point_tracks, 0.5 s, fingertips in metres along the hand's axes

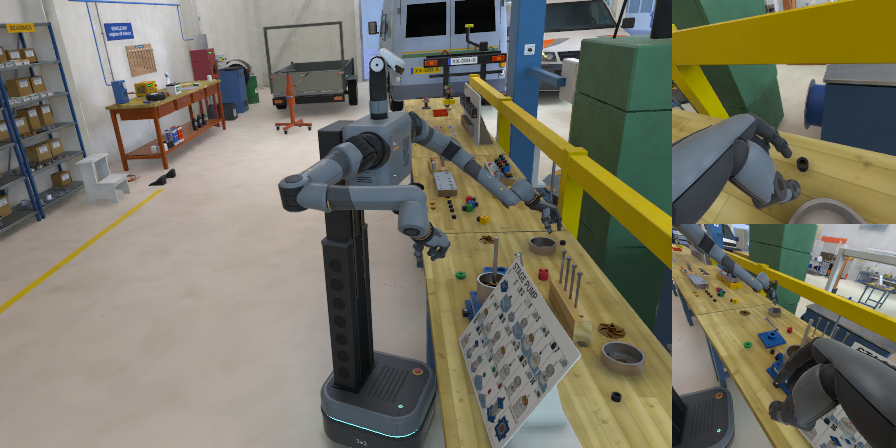R 262 91 1439, -11 70 70, 91 -21 35, 24, tips 17 26 124, 25 67 125, 6 67 125, -13 40 66. L 904 19 2059, 25 97 -3, -83 19 -52, 18, tips 17 -22 124, 26 -70 125, 6 -44 75, -13 -40 67. Base. Camera 933, -7 -92 -38
0: (435.5, 225.6, 1.354)
1: (418.6, 256.2, 1.431)
2: (431.4, 252.6, 1.447)
3 thumb: (0.017, 0.026, 0.124)
4 index: (0.025, 0.067, 0.125)
5 middle: (0.006, 0.067, 0.125)
6 ring: (-0.013, 0.040, 0.066)
10: (544.8, 199.7, 2.063)
11: (549.6, 228.5, 2.050)
12: (555.1, 226.7, 2.069)
13 thumb: (0.017, -0.022, 0.124)
14 index: (0.026, -0.070, 0.125)
15 middle: (0.006, -0.044, 0.075)
16 ring: (-0.013, -0.040, 0.067)
base: (0.000, 0.000, 0.000)

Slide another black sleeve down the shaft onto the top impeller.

0: (435.3, 225.6, 1.354)
1: (418.4, 256.2, 1.431)
2: (431.3, 252.6, 1.446)
4 index: (0.025, 0.068, 0.125)
5 middle: (0.006, 0.068, 0.125)
6 ring: (-0.013, 0.040, 0.067)
10: (545.6, 200.8, 2.084)
11: (551.2, 229.2, 2.071)
12: (556.2, 227.2, 2.092)
14 index: (0.025, -0.070, 0.125)
16 ring: (-0.013, -0.040, 0.068)
